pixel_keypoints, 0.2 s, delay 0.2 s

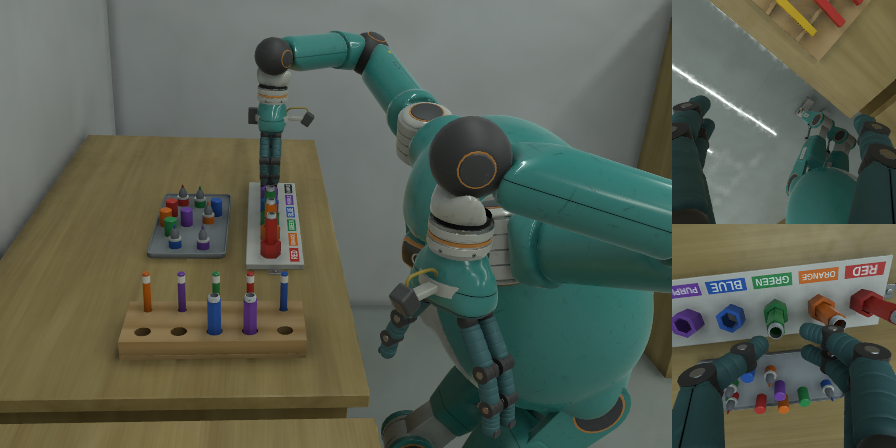R -133 -103 1506, -6 93 36, 4 37 -93, 29, tips 0 -23 146, 12 22 146, -12 23 147. L 105 156 746, -5 91 40, -65 -34 68, 126, tips 0 75 145, 12 -74 147, -12 -74 147. Base. Camera 653, 5 -91 -40

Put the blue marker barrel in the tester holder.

R425341428425429429421439431t500500500i500501500m500498500 L617572500 B500500500
